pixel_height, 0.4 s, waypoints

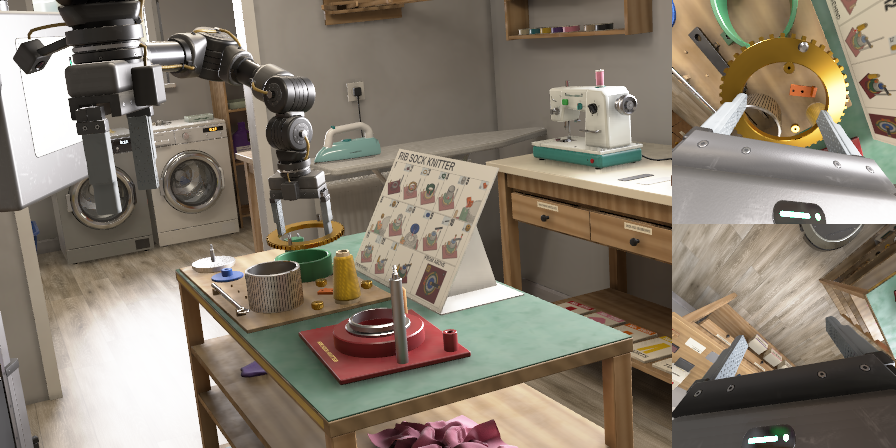R -213 130 822, 0 100 0, 8 0 100, 110. L -109 407 1795, 4 100 9, 93 0 -38, 98. Base. Camera 557, -2 22 98, 99 10 0

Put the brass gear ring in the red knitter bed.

R127188427500500500500 L318240148503531498512 B500500500
